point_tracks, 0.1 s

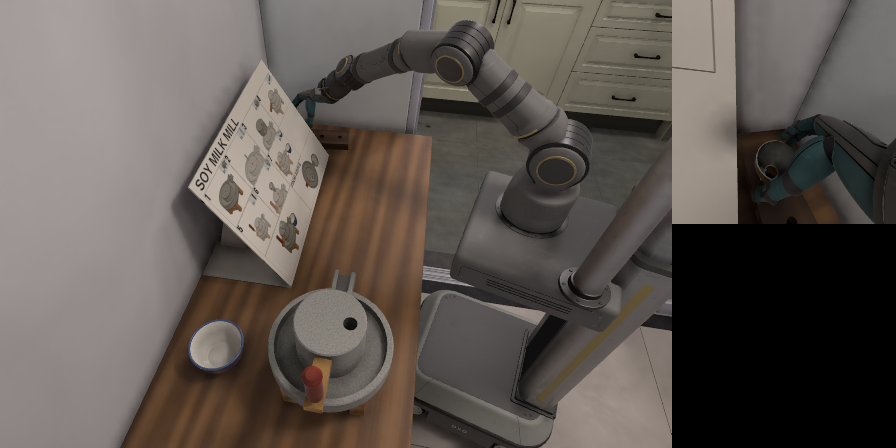R -98 -272 1167, -36 78 51, -56 -62 55, 68, tips 13 -1 105, 20 80 106, 5 79 106. Base. Camera 761, -1 -66 -75
0: (313.3, 79.0, 1.105)
1: (307.1, 129.8, 1.143)
2: (290.1, 113.6, 1.191)
3: (0.013, -0.001, 0.105)
4: (0.020, 0.080, 0.106)
5: (0.005, 0.079, 0.106)
base: (0.000, 0.000, 0.000)

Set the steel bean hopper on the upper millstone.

0: (313.3, 80.0, 1.107)
1: (307.2, 130.7, 1.145)
2: (290.1, 114.5, 1.193)
4: (0.020, 0.080, 0.105)
5: (0.005, 0.080, 0.106)
